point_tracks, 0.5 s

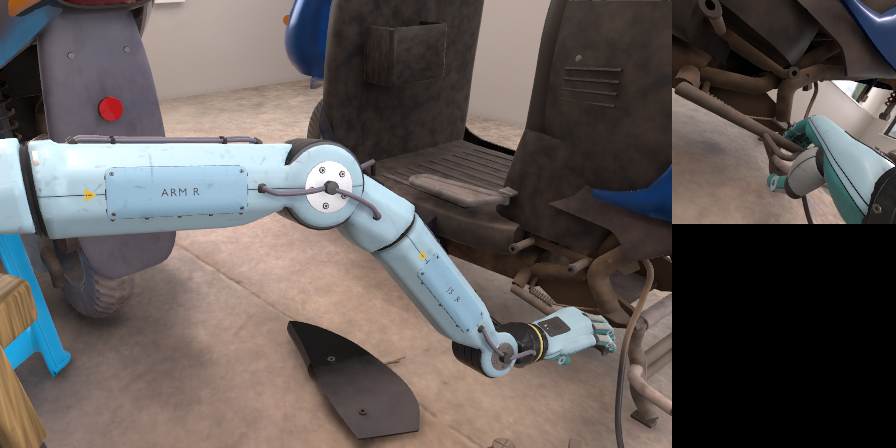R 416 211 987, 57 54 62, 73 -68 -8, 46, tips 15 17 125, 21 77 125, 4 78 126, -12 84 122, -30 81 109. Camera 744, -1 -91 -41
0: (553.7, 315.0, 0.912)
1: (562.2, 358.2, 0.990)
2: (591.6, 333.0, 0.984)
3: (0.015, 0.017, 0.125)
4: (0.021, 0.077, 0.125)
5: (0.004, 0.078, 0.126)
6: (-0.012, 0.084, 0.122)
7: (-0.030, 0.081, 0.109)

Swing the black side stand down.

0: (524.2, 333.1, 0.935)
1: (524.5, 372.9, 1.019)
2: (560.8, 362.4, 1.000)
5: (0.004, 0.076, 0.126)
6: (-0.012, 0.071, 0.120)
7: (-0.026, 0.078, 0.109)
